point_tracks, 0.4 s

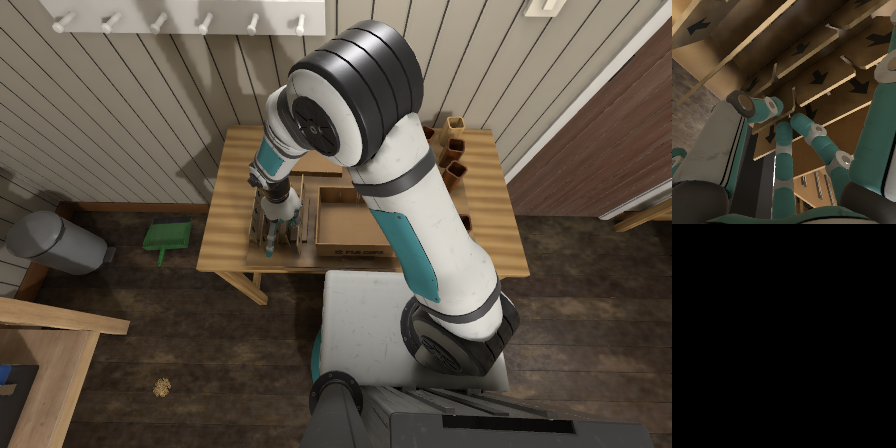R -147 -12 871, 0 42 91, 100 2 -1, 14, tips 0 -16 146, 113 -36 129, 9 12 146, -9 12 147, -113 -36 129. Base. Camera 902, 0 -42 -91
0: (278.8, 198.9, 0.763)
1: (280.0, 218.9, 0.871)
2: (291.4, 219.1, 0.871)
3: (0.000, -0.016, 0.146)
4: (0.113, -0.036, 0.129)
5: (0.009, 0.012, 0.146)
6: (-0.009, 0.012, 0.147)
7: (-0.113, -0.036, 0.129)
base: (0.000, 0.000, 0.000)

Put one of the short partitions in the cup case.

0: (279.5, 200.9, 0.771)
1: (280.8, 220.3, 0.880)
2: (291.7, 220.5, 0.880)
3: (0.000, -0.015, 0.146)
5: (0.008, 0.011, 0.146)
6: (-0.008, 0.011, 0.147)
